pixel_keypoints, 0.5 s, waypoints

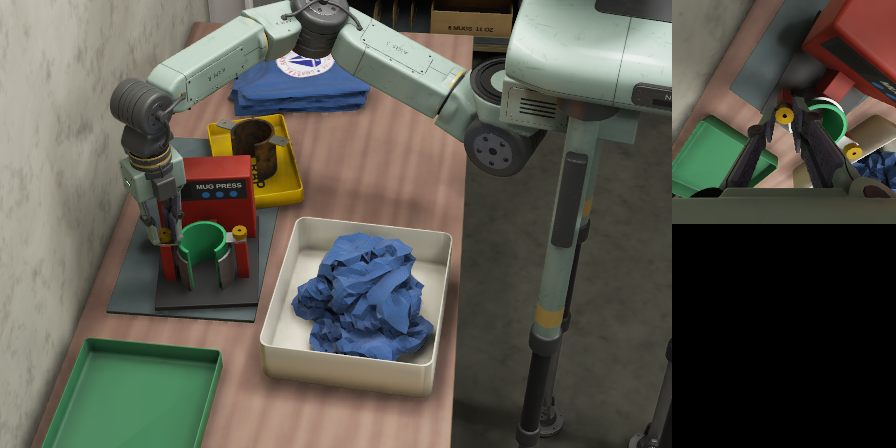R -277 9 1794, 2 73 68, 83 -39 39, 21. Base. Camera 1354, -2 -73 -68

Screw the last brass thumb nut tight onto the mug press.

R318422501318503508337510494 B500500500
